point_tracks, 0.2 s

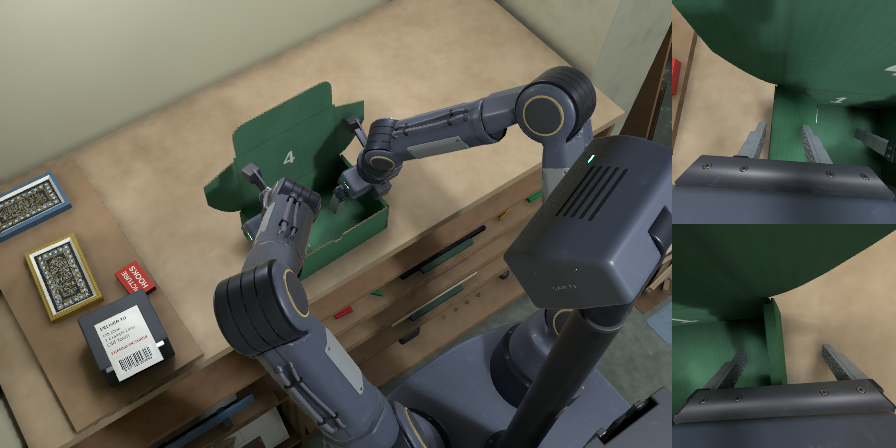R 47 -60 1505, -18 34 92, 82 -47 33, 108. L -124 12 1380, -26 18 95, 81 -49 32, 50. Base. Camera 1239, -1 -55 -83
0: (372.2, 167.7, 1.395)
1: (332.2, 207.5, 1.484)
2: (384.6, 178.0, 1.527)
10: (279.1, 217.0, 1.266)
11: (282.4, 220.3, 1.391)
12: (250.2, 239.3, 1.369)
base: (0.000, 0.000, 0.000)

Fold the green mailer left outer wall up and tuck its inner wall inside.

0: (371.3, 175.1, 1.410)
1: (333.2, 215.3, 1.500)
2: (385.9, 184.8, 1.541)
10: (279.3, 221.7, 1.279)
11: (278.5, 225.6, 1.401)
12: (253.5, 240.5, 1.384)
